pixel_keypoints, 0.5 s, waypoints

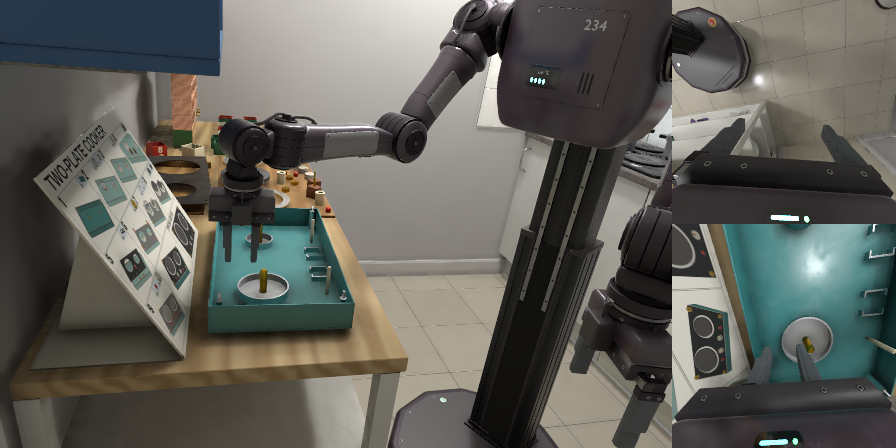R -173 55 865, -10 91 40, 98 3 18, 34. L 323 211 578, -9 91 40, -5 40 -92, 110. Base. Camera 496, 10 -91 -40

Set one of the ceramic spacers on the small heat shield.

R446400686430479677458481677 L796633501789820501740703501 B500500500
